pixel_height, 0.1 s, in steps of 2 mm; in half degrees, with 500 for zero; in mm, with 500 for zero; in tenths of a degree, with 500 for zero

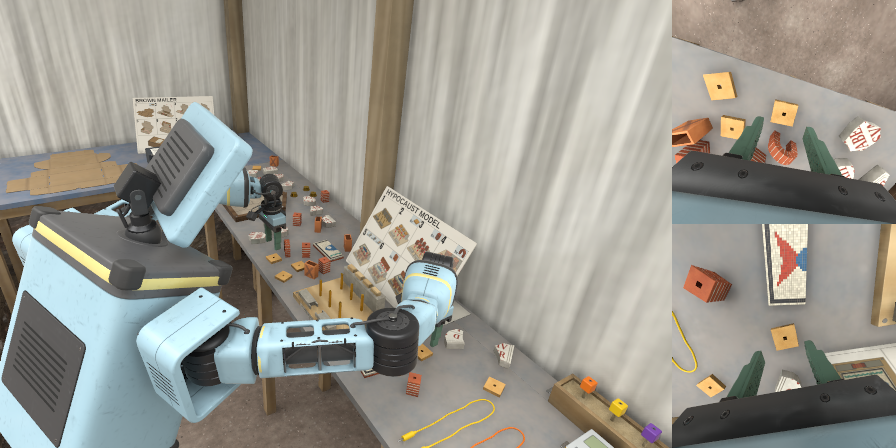R 264 816 898, 0 100 -1, -55 1 84, 56. L -187 814 1334, 0 100 0, -56 0 83, 56. Base. Camera 1738, 2 48 88, 100 -4 0

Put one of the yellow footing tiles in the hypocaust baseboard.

R424336456 L272241462
